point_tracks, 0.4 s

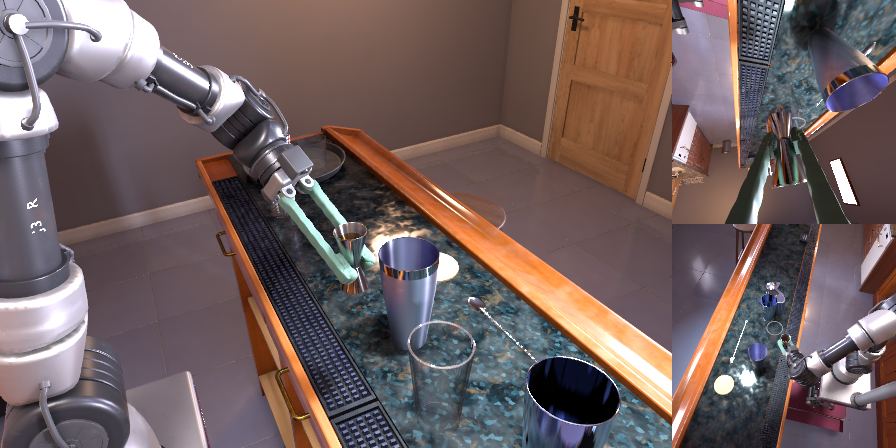R 24 54 682, 61 78 -11, 66 -43 62, 21. Camera 627, -7 -85 -52
0: (298.8, 193.6, 0.695)
1: (343.2, 271.1, 0.669)
2: (363.0, 256.2, 0.695)

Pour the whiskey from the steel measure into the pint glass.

0: (355.1, 206.4, 0.688)
1: (402.9, 283.7, 0.663)
2: (412.9, 276.6, 0.674)
